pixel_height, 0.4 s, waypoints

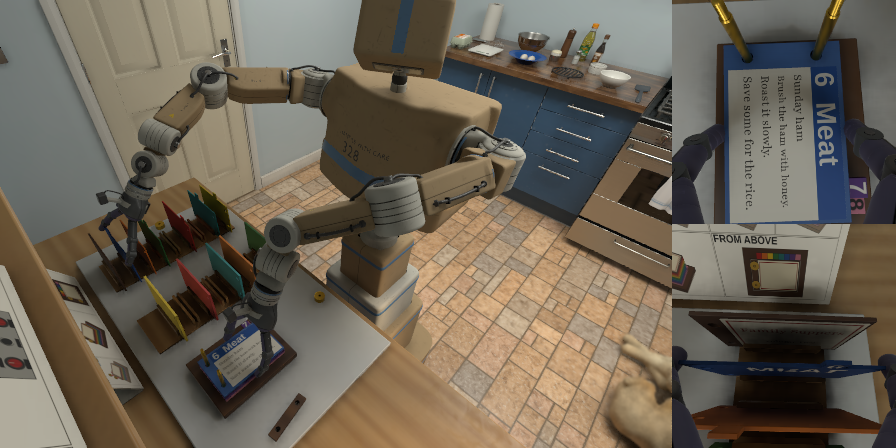R -549 678 653, -45 77 -46, -71 0 70, 126, tips 0 -87 138, 0 86 139. L -173 727 389, -34 88 -35, -72 0 70, 98, tips 0 58 146, 0 -56 147. Base. Camera 786, 2 67 74, 100 -4 0

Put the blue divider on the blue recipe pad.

R114244108501500500500t500508504i500489505 L243353055499500501485t500495501i500509501 B500500500
